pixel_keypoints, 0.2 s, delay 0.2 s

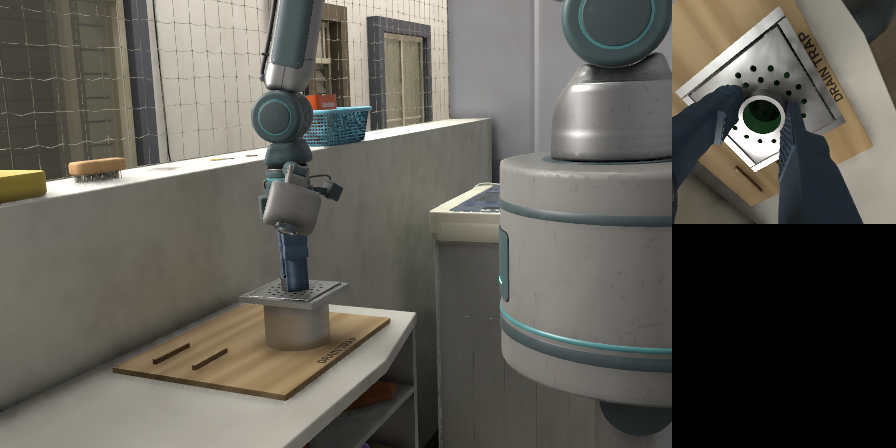R -58 88 1132, 7 98 18, 21 16 -96, 40. Camera 1232, -4 -98 -17

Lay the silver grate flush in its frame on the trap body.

R458470502458581497464593506
